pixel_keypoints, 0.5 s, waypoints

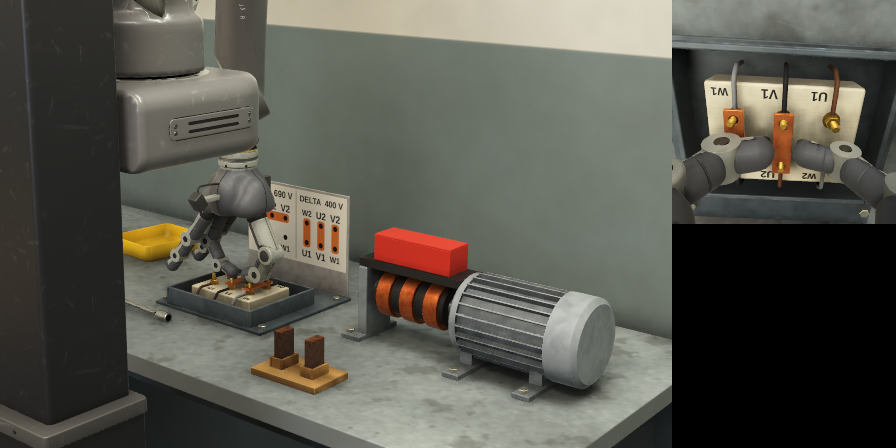R -148 83 1730, -1 97 25, -77 -17 61, 13, tips 0 -19 158, 30 119 162, 0 17 160, -30 122 160. Base. Camera 573, 1 -97 -26

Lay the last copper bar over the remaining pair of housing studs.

R459382482468500483448495482t500499500i500506494m500502500r500504496 B500500500
